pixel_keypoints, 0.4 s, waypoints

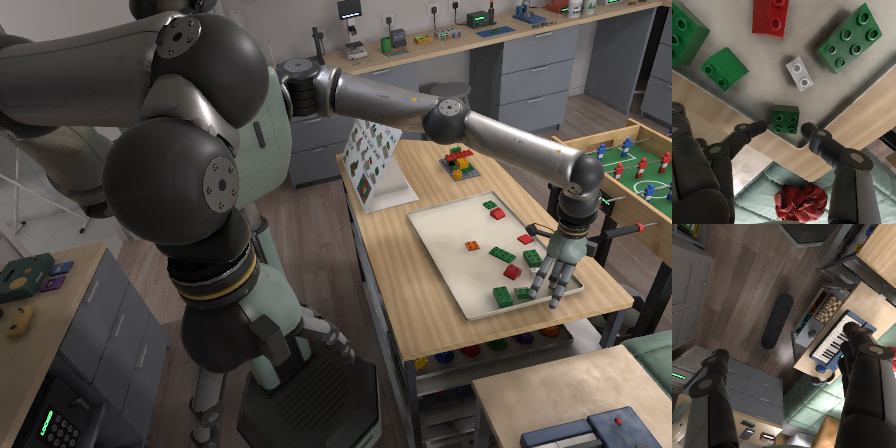R -59 157 390, 17 78 60, 71 -52 47, 126, tips 0 -75 145, 23 74 147, 0 74 147, -23 74 147. L 544 131 990, 16 79 60, 71 -51 48, 38, tips 0 29 144, 23 -103 129, 0 -27 146, -23 -96 135. Base. Camera 1631, -17 -78 -60

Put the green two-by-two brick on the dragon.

R398618501373831501493668500 L730529509727573510716596507t500499500i500501500m500500500r500496496 B500500500
